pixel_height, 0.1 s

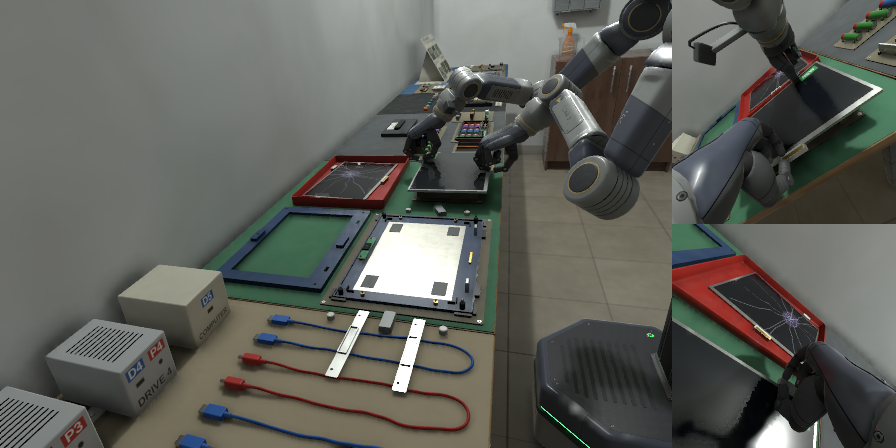R 207 403 1228, 0 100 0, -94 0 34, 0, tips 17 37 106, 18 60 109, 7 45 63, -10 42 56, -22 42 51. L 357 403 1074, -10 99 4, 93 11 -34, 0, tips 17 -38 107, 19 -58 108, 7 -45 63, -10 -42 56, -22 -42 51. Base. Camera 444, -4 42 90, 100 10 0

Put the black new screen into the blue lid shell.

R421160041t505529474i508467470m500500500r500500501l500500500 L491172042500500500500t505471473i508531471m500500500r500500501l500500500 B500506500
